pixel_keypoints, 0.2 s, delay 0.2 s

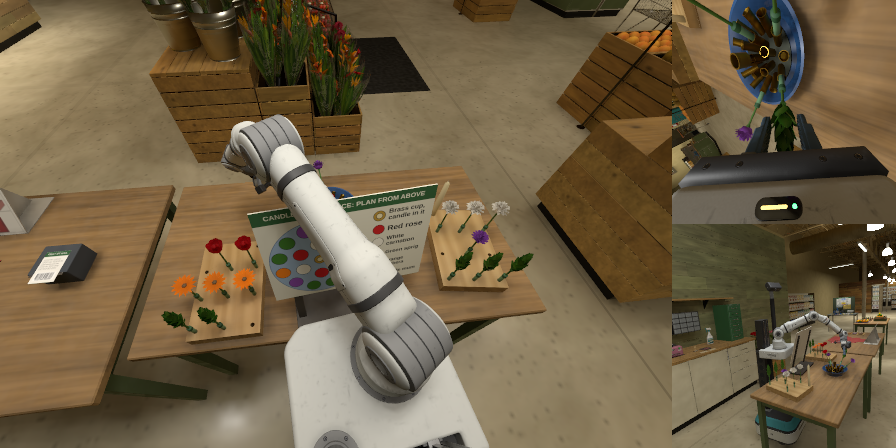R -180 -148 956, 56 23 79, -75 54 37, 37. Base. Head -14 54. Camera 830, 0 -59 -81

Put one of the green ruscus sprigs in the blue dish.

R426421500458432498445447503
